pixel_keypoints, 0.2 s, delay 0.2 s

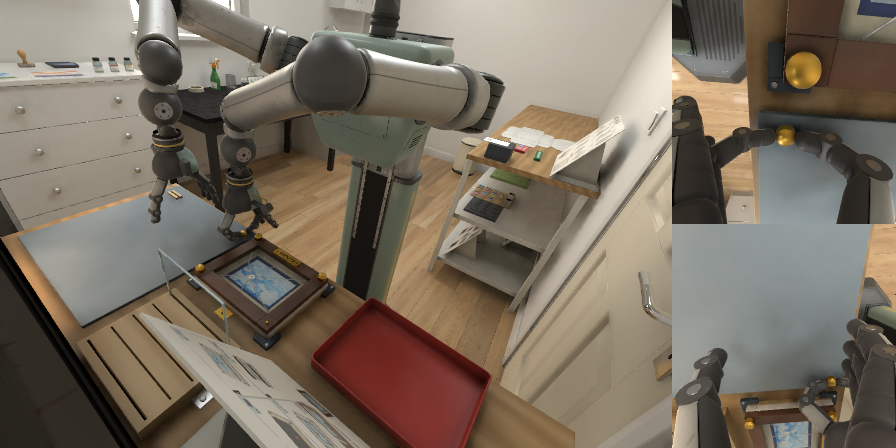R -372 -47 741, -9 81 58, 60 -42 68, 122, tips 0 -70 146, 23 70 147, 0 69 147, -23 70 147. L -240 28 790, -12 82 56, -60 39 -70, 17, tips 0 20 128, 23 -89 140, 0 -15 131, -23 -82 144. Base. Camera 498, 11 -82 -56

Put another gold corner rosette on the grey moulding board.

R338402500317488496375454503t500497499i500501500m500502500r500500500 L405443483399511477415498492t500506500i500488491m500490500r500481486 B500500500
